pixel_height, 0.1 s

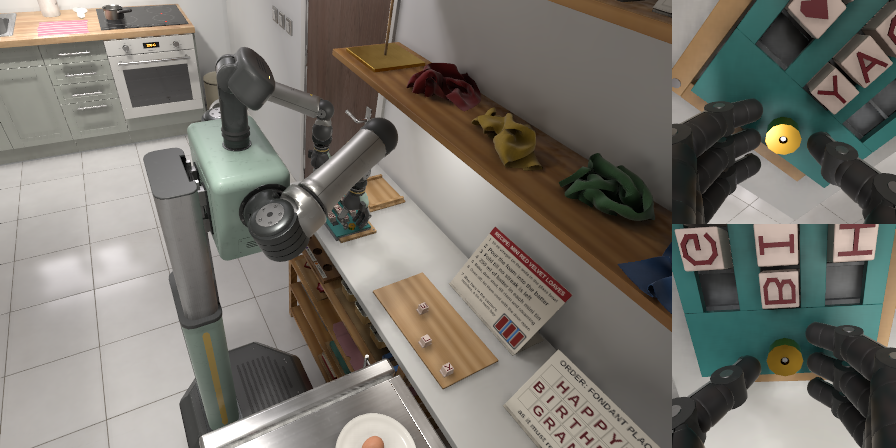R 125 1026 1188, -1 100 1, 88 0 47, 33, tips 0 -26 145, 23 24 147, 0 24 147, -23 24 147. L -1 1026 1438, -1 100 0, -42 -1 -91, 33, tips 0 26 145, 23 -24 146, 0 -24 147, -23 -24 146. Base. Camera 1104, 4 66 75, 100 -6 0

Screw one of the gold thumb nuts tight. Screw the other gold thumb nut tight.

R351223073500500500491t500505500i500494500m500495500r500495500 L318181074500500500490t500493500i500506500m500505500r500504500 B500500500
